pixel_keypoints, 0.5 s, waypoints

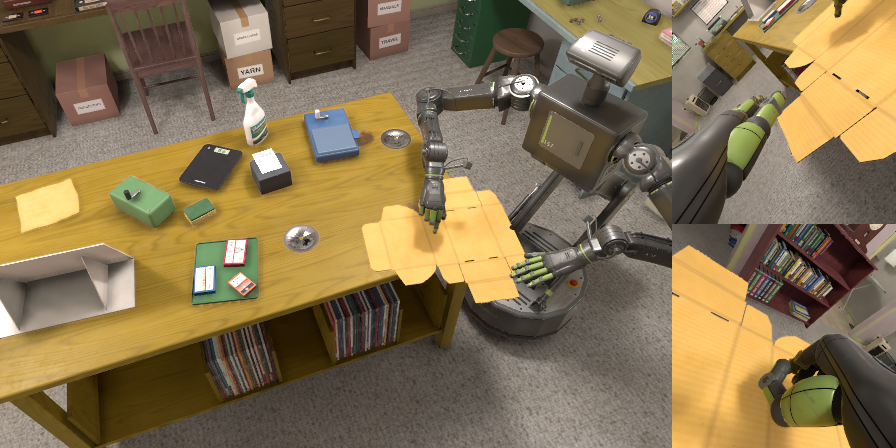R 322 -9 1709, 0 77 63, -11 63 -77, 0, tips 39 61 90, 16 89 128, 4 54 108, -11 41 88, -22 37 68. L 609 155 1536, -12 65 75, 99 3 13, 29, tips 56 -104 75, 27 -144 97, 4 -153 102, -17 -145 98, -40 -122 85. Base. Camera 2125, -3 -65 -76

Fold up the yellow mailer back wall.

R601450500597487506597501494t519543484i511553470m500598495r494603510l482581521 L722540500t499500500i500500501m500500500r500500500l500500500 B500500500
